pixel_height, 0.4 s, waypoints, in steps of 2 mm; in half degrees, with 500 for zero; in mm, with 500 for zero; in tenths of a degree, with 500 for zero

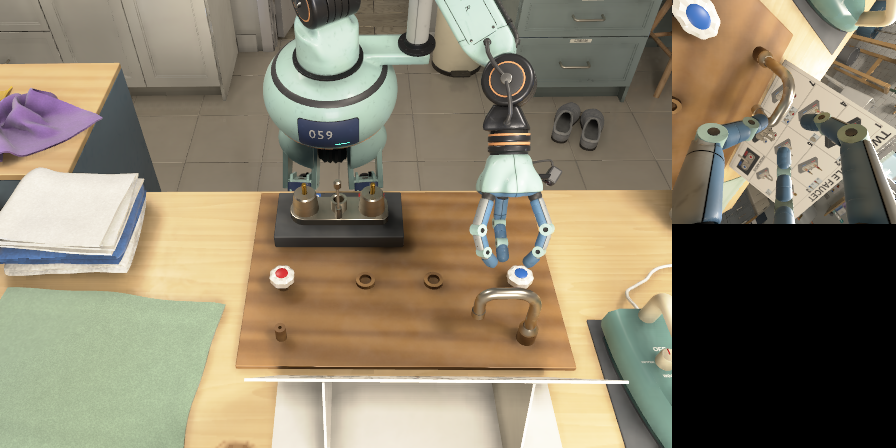R 234 699 586, 0 76 -65, -1 -65 -76, 44, tips 0 -30 147, 26 15 147, -26 15 146. Base. Camera 1738, -2 73 68, 100 3 0

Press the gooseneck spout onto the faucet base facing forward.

R507258516499499500501i500500500m500500500 B500500500
